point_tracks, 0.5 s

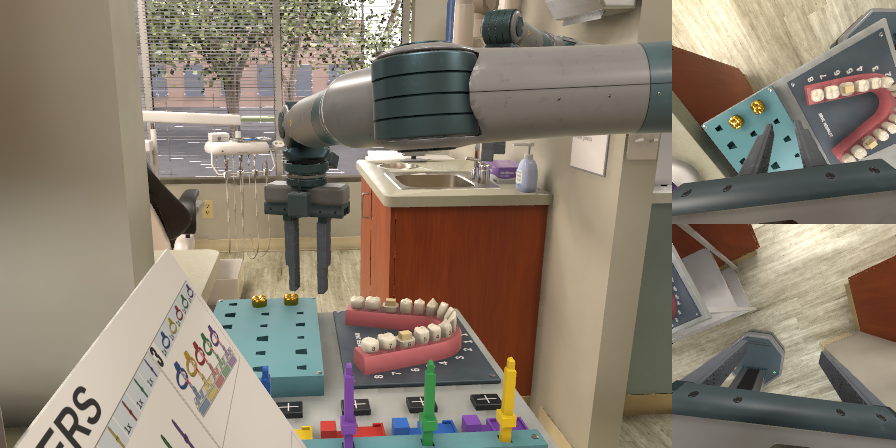R 345 -158 1240, 0 97 24, 44 -22 87, 128. L -45 98 932, 1 97 24, 96 6 -28, 37. Base. Camera 374, 0 -97 -24
0: (496.4, 94.8, 1.211)
1: (485.9, 154.8, 1.175)
2: (499.0, 147.5, 1.304)
10: (306.3, 211.4, 0.904)
11: (324.1, 284.2, 0.924)
12: (291.4, 281.0, 0.940)
base: (0.000, 0.000, 0.000)

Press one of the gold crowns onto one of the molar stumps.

0: (496.5, 94.8, 1.211)
1: (485.9, 154.8, 1.176)
2: (499.0, 147.6, 1.305)
10: (288.5, 216.2, 0.956)
11: (306.4, 283.1, 0.986)
12: (273.5, 283.9, 0.982)
